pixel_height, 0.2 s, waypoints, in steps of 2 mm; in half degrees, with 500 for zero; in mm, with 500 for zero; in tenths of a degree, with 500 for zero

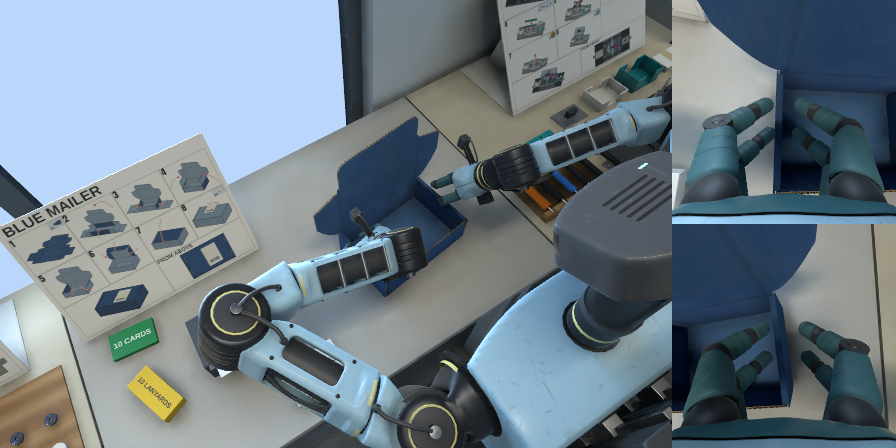R 190 868 617, -40 82 40, 84 15 51, 29, tips 19 -22 131, 19 23 131, -19 28 131, -19 -22 130. L -2 874 476, -32 82 48, 77 -7 63, 21, tips 19 18 130, 19 -19 131, -19 -18 130, -19 18 130. Base. Camera 1752, -5 85 52, 100 6 0

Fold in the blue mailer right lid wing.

R456175449451525507501t500499500i500500500m500496501r500500500 L374238448493456470503t500501500i500499500m500499500r500501500 B500500500
